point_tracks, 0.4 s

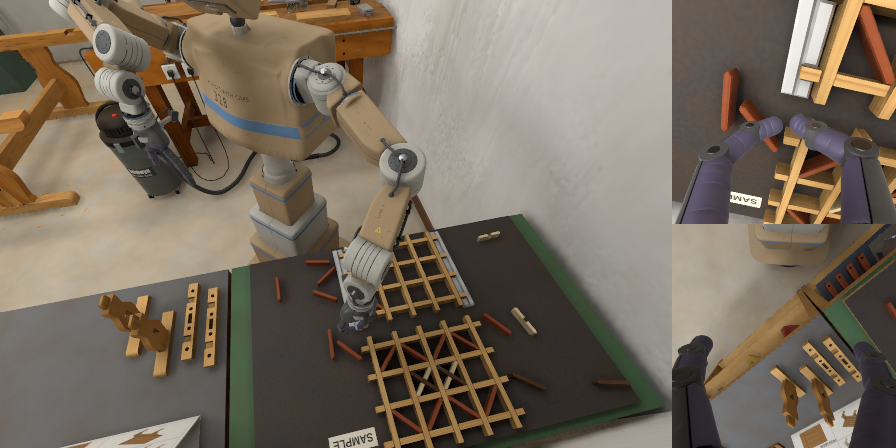R -440 -144 818, 4 61 79, 84 41 -36, 126, tips 0 -74 146, 0 74 147. L 52 272 798, -2 66 75, 91 -30 30, 6, tips 0 13 144, 0 -9 143. Base. Camera 881, -4 -61 -79
0: (148.6, 132.0, 0.723)
1: (154.9, 160.5, 0.844)
2: (190.0, 179.5, 0.792)
3: (0.000, -0.074, 0.146)
4: (0.000, 0.074, 0.147)
10: (358.3, 305.3, 0.708)
11: (358.9, 324.5, 0.802)
12: (350.3, 328.4, 0.794)
13: (0.000, 0.013, 0.144)
14: (0.000, -0.009, 0.143)
base: (0.000, 0.000, 0.000)

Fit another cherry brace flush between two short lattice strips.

10: (349.8, 322.5, 0.700)
11: (350.6, 338.0, 0.798)
12: (341.4, 350.6, 0.774)
13: (0.000, 0.019, 0.146)
14: (0.000, -0.019, 0.146)
